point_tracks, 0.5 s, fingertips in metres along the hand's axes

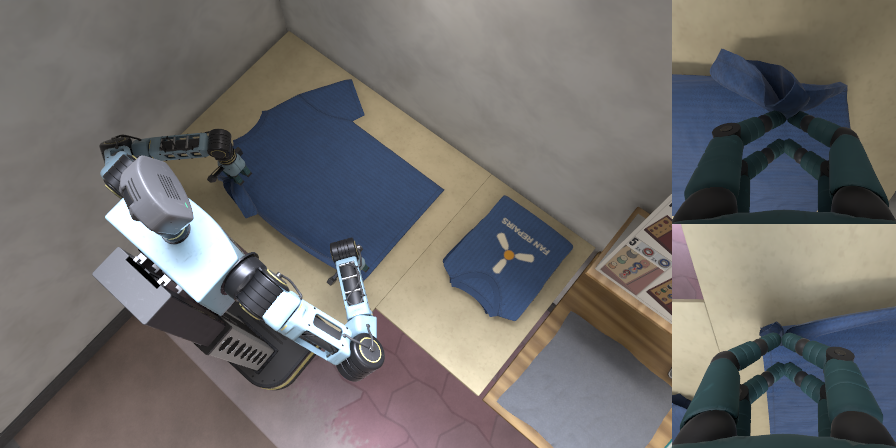R 54 136 1672, 14 28 95, -76 -59 28, 0, tips 18 -10 129, 19 5 128, -19 6 128, -19 -5 128. L -319 -159 1771, 9 34 94, -76 -59 28, 0, tips 19 10 128, 19 -5 127, -19 -4 126, -19 5 127. Base. Camera 1700, -9 -33 -94
0: (347.8, 258.7, 1.558)
1: (354.9, 268.9, 1.669)
2: (350.0, 265.0, 1.675)
3 thumb: (0.018, -0.010, 0.129)
4 index: (0.019, 0.005, 0.128)
5 middle: (-0.019, 0.006, 0.128)
6 ring: (-0.019, -0.005, 0.128)
10: (227.8, 158.3, 1.658)
11: (235.6, 173.0, 1.773)
12: (240.0, 176.5, 1.768)
13 thumb: (0.019, 0.010, 0.128)
14 index: (0.019, -0.005, 0.127)
15 middle: (-0.019, -0.004, 0.126)
16 ring: (-0.019, 0.005, 0.127)
base: (0.000, 0.000, 0.000)

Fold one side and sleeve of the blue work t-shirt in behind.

0: (357.8, 247.5, 1.558)
1: (360.3, 263.0, 1.666)
2: (355.3, 259.1, 1.671)
3 thumb: (0.018, 0.001, 0.124)
4 index: (0.019, -0.010, 0.120)
5 middle: (-0.019, -0.009, 0.120)
6 ring: (-0.019, 0.010, 0.120)
10: (238.4, 143.6, 1.651)
11: (242.1, 162.5, 1.762)
12: (246.4, 165.9, 1.756)
13 thumb: (0.018, -0.014, 0.114)
14 index: (0.019, 0.027, 0.101)
15 middle: (-0.019, 0.027, 0.101)
16 ring: (-0.019, -0.027, 0.101)
